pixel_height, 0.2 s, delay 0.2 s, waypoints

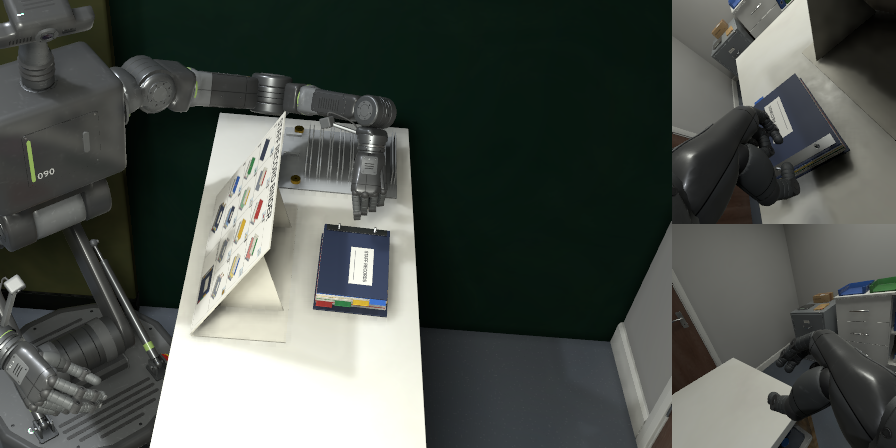R -288 1182 849, 84 53 10, 29 -29 -91, 35, tips 15 22 124, 24 72 125, 7 72 125, -10 40 66, -21 39 60. L 157 1293 1438, 0 100 -1, 5 1 100, 16, tips 17 -26 106, 17 -69 108, 6 -43 74, -10 -40 66, -21 -39 60. Base. Camera 1383, 6 68 73, 100 -9 0

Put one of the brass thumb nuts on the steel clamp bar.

R093388201500500500501t500500500i500500500m500500500r500500499l500500500 L356210090500500500525t501519517i501478516m499488532r500500500l500500500 B500500500
